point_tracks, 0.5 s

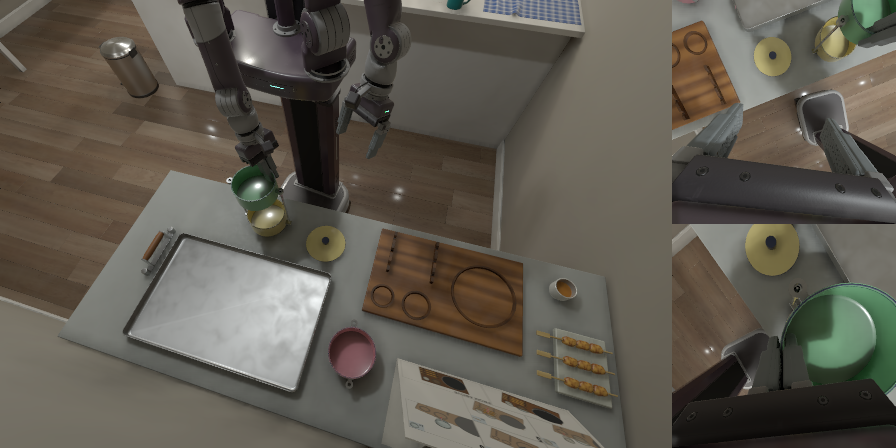R -181 -138 869, 22 63 74, -65 66 -37, 8. L 51 -204 757, -24 63 74, -67 -66 34, 94. Base. Camera 890, -1 -48 -88
0: (252.3, 138.0, 0.780)
1: (273.9, 170.8, 0.874)
2: (266.7, 176.8, 0.864)
10: (371.9, 93.2, 0.668)
11: (340.0, 126.5, 0.776)
12: (372.3, 153.0, 0.737)
base: (0.000, 0.000, 0.000)

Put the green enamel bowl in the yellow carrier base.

0: (254.6, 144.3, 0.800)
1: (274.4, 176.7, 0.893)
2: (269.3, 180.9, 0.885)
10: (371.9, 93.1, 0.668)
11: (339.9, 126.4, 0.776)
12: (372.3, 152.9, 0.737)
